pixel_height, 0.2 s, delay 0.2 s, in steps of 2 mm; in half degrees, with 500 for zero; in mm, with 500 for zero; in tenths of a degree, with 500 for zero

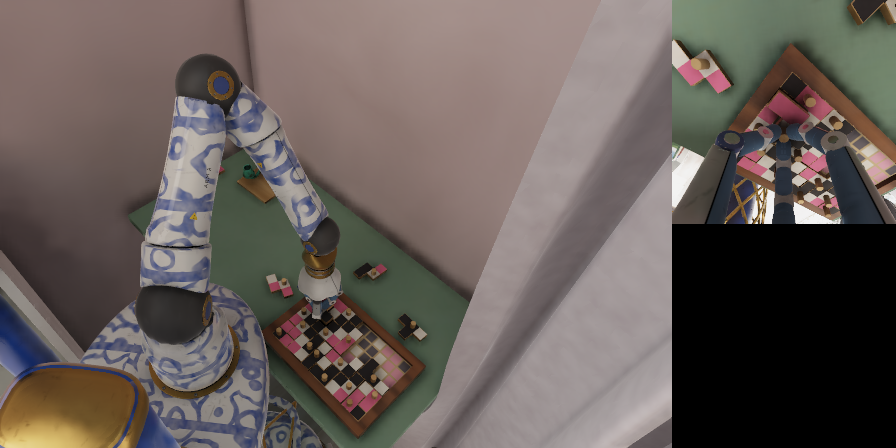R -9 970 566, 0 100 -1, 81 0 -59, 7, tips 0 -12 146, 10 6 146, -9 5 146. Base. Camera 1784, 2 77 64, 100 -3 0

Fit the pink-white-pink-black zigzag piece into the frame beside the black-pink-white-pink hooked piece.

R318306406500500500493t500507497i491495495m509495495 B500500500
